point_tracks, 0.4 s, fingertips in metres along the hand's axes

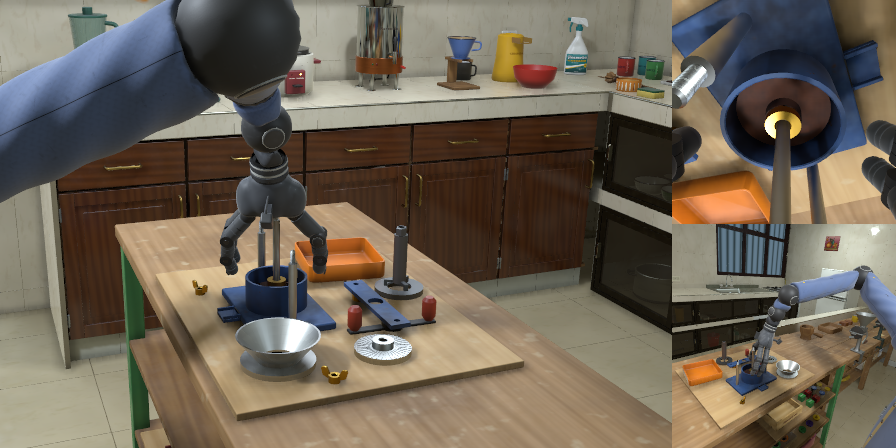R -103 62 1471, 1 79 61, -100 -5 8, 125, tips 0 -75 177, 15 72 178, -15 74 179. Base. Camera 616, 2 -95 -30
0: (270.6, 202.6, 1.398)
1: (317.1, 262.1, 1.465)
2: (232.0, 257.6, 1.476)
3 thumb: (0.000, -0.075, 0.177)
4 index: (0.015, 0.072, 0.178)
5 middle: (-0.015, 0.074, 0.179)
base: (0.000, 0.000, 0.000)

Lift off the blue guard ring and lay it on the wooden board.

0: (270.1, 225.1, 1.409)
1: (313.4, 283.1, 1.477)
2: (234.7, 278.9, 1.487)
3 thumb: (0.000, -0.071, 0.177)
4 index: (0.015, 0.065, 0.178)
5 middle: (-0.015, 0.069, 0.179)
